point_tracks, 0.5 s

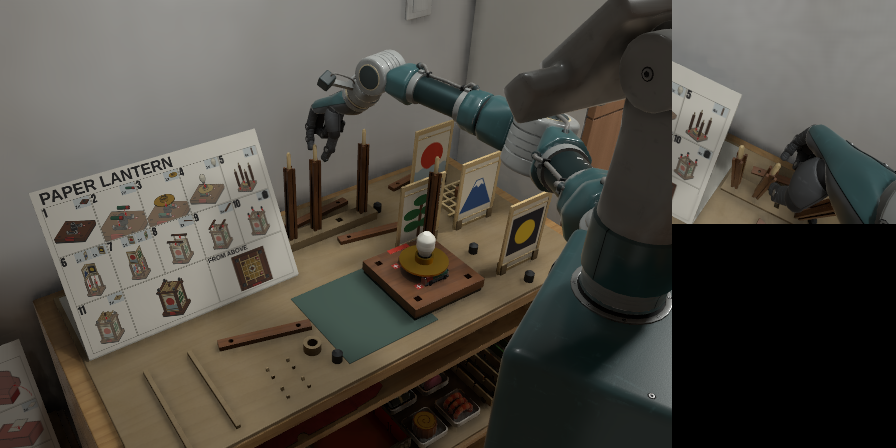R -35 -149 1348, -24 87 43, -55 -49 68, 21, tips 15 21 124, 16 72 125, 6 44 74, -10 40 66, -22 39 60. Base. Camera 881, 0 -82 -58
0: (331.5, 90.6, 1.296)
1: (323.0, 152.4, 1.334)
2: (312.0, 143.8, 1.363)
3: (0.015, 0.021, 0.124)
4: (0.016, 0.072, 0.125)
5: (0.006, 0.044, 0.074)
6: (-0.010, 0.040, 0.066)
7: (-0.022, 0.039, 0.060)
base: (0.000, 0.000, 0.000)

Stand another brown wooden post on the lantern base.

0: (330.9, 94.7, 1.300)
1: (322.5, 156.3, 1.337)
2: (311.5, 147.7, 1.366)
3: (0.015, 0.022, 0.124)
4: (0.015, 0.072, 0.125)
7: (-0.021, 0.039, 0.060)
